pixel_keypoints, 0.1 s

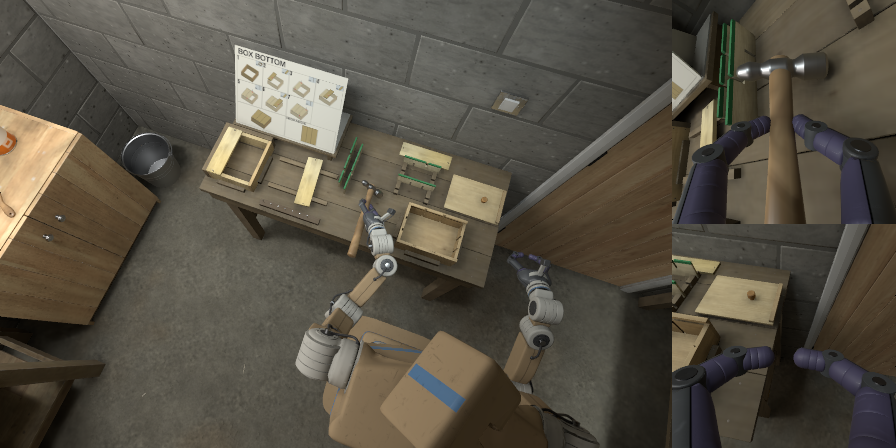R 601 96 1205, 17 -58 80, 98 19 -7, 15, tips 0 -16 130, 0 16 131. L 119 -71 1421, -13 -59 79, 70 52 50, 15, tips 0 14 145, 0 -18 146. Base. Camera 1385, -1 -31 -95

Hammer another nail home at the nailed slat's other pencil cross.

R696583500t500500500i500500500 L538502503533472496530467500t500473485i500541476 B500500500
